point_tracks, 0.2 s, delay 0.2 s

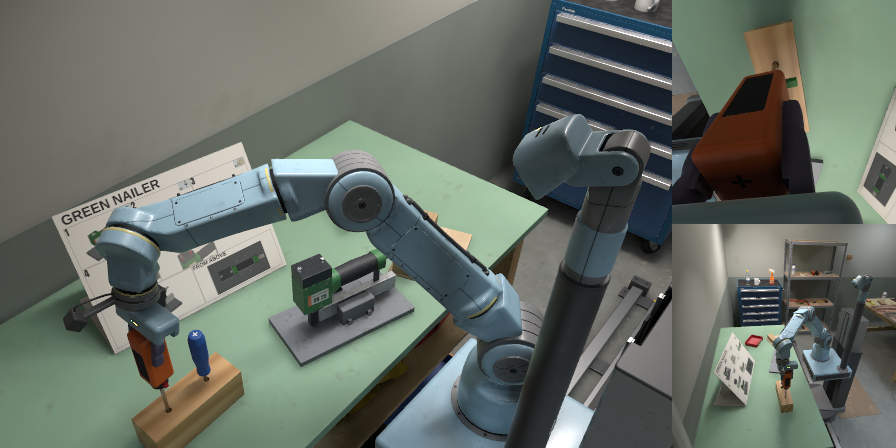R -311 188 998, -11 86 51, -77 -40 50, 41. Base. Camera 1016, 0 -77 -64
0: (134.3, 280.7, 0.937)
1: (150.0, 352.0, 0.982)
2: (126.2, 332.9, 1.013)
base: (0.000, 0.000, 0.000)

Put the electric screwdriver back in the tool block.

0: (136.6, 286.6, 0.945)
1: (150.1, 355.5, 0.992)
2: (130.2, 339.2, 1.018)
